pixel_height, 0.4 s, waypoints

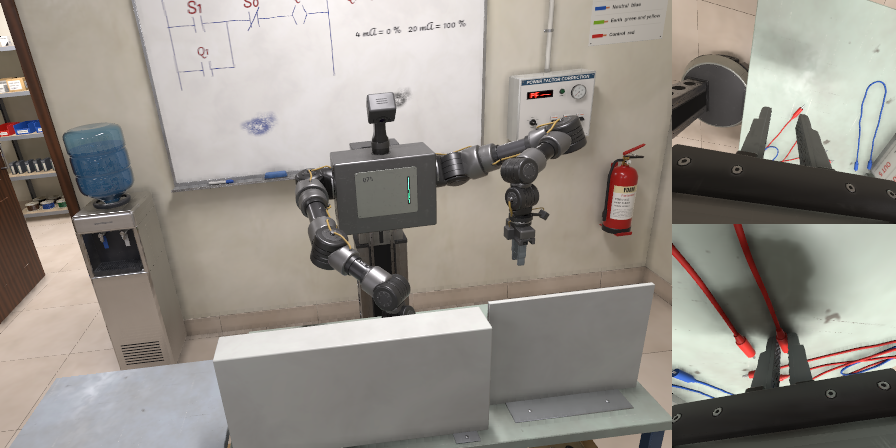R 189 944 1166, 42 88 24, -49 0 87, 11. L 507 748 1372, 0 100 0, 8 0 -100, 30. Base. Camera 960, -4 39 92, 100 9 0

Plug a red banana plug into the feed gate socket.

R426339091502512498489 B500500500
